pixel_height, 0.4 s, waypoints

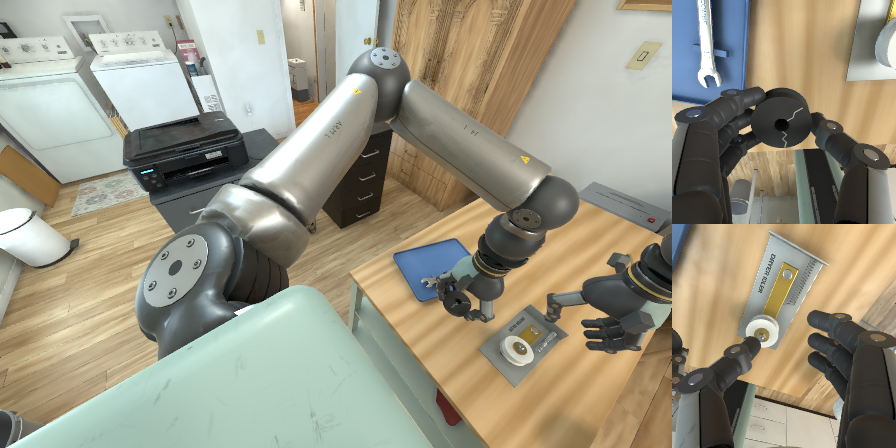R 459 456 177, -1 100 1, 87 1 -49, 45, tips 0 -32 145, 23 30 147, 0 31 147, -23 31 147. L 285 510 249, 0 100 0, 40 0 -92, 48, tips 0 31 145, 23 -26 146, 0 -34 147, -23 -26 146. Base. Head 55 45. Camera 601, 0 71 71, 100 0 0

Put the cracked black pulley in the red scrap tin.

R572324145500500500501t500500500i500500500m500500500r500500500 L458302091500500500485t500488497i500502499m500513498r500503499 B489529472
